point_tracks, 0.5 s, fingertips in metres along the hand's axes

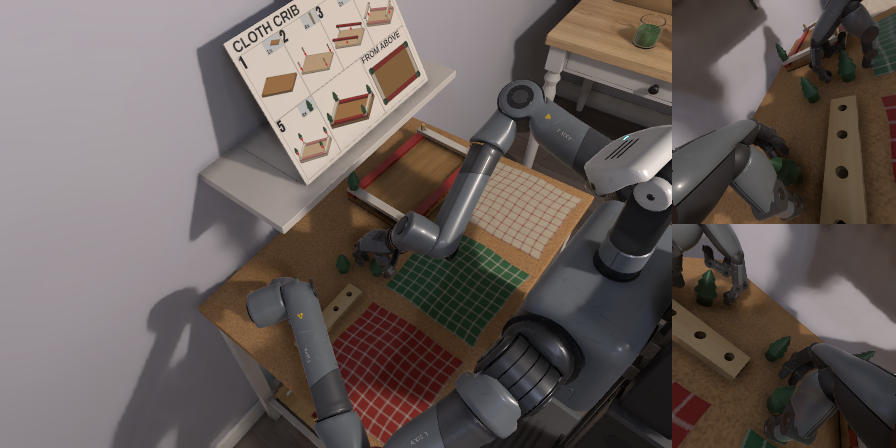R 96 105 1237, 11 64 76, -76 -45 48, 56, tips 17 10 123, 27 83 125, 6 83 125, -13 40 66. L -98 201 1180, 10 64 76, 3 76 -65, 58, tips 17 -10 123, 27 -84 125, 6 -84 125, -13 -40 67. Base. Camera 1058, -9 -63 -77
0: (371.6, 235.3, 1.146)
1: (386.4, 273.0, 1.219)
2: (361.9, 258.1, 1.256)
3 thumb: (0.017, 0.010, 0.123)
4 index: (0.027, 0.083, 0.125)
5 middle: (0.006, 0.083, 0.125)
6 ring: (-0.013, 0.040, 0.066)
10: (284.4, 280.2, 1.089)
11: (293.2, 323.1, 1.155)
12: (294.0, 294.4, 1.205)
13 thumb: (0.017, -0.010, 0.123)
14 index: (0.027, -0.084, 0.125)
15 middle: (0.006, -0.084, 0.125)
16 ring: (-0.013, -0.040, 0.067)
base: (0.000, 0.000, 0.000)

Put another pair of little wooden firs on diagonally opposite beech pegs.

0: (371.6, 235.8, 1.147)
1: (386.4, 273.6, 1.220)
2: (362.0, 258.4, 1.256)
10: (284.7, 280.8, 1.090)
11: (293.4, 323.7, 1.156)
12: (294.2, 294.8, 1.206)
13 thumb: (0.017, -0.009, 0.124)
